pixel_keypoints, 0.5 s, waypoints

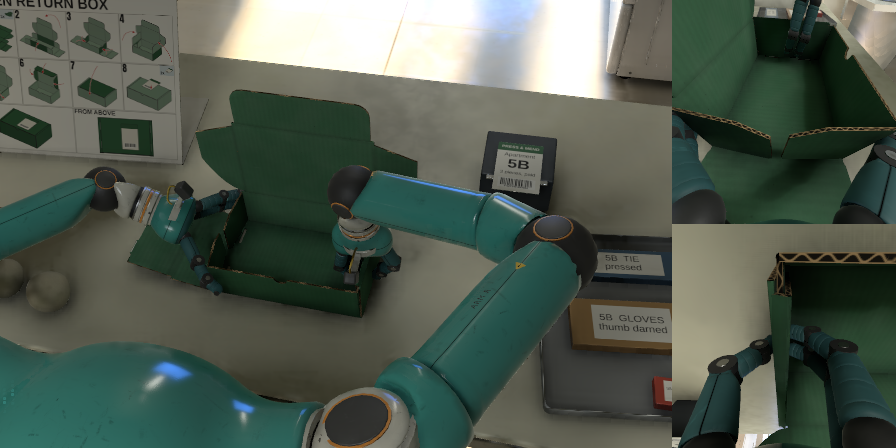R 52 76 1309, 12 51 85, -98 -10 20, 5, tips 0 -12 145, 12 10 146, -12 10 146. L -157 32 1348, 91 38 16, -20 74 -64, 126, tips 0 98 129, 12 -101 129, -12 -98 132. Base. Camera 1061, -6 -66 -75

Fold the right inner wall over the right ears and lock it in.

R509514508535571503524570504t500510496i500496499m500498499 L337488501392582499418482500t500499501i500504503m500501500 B500500500
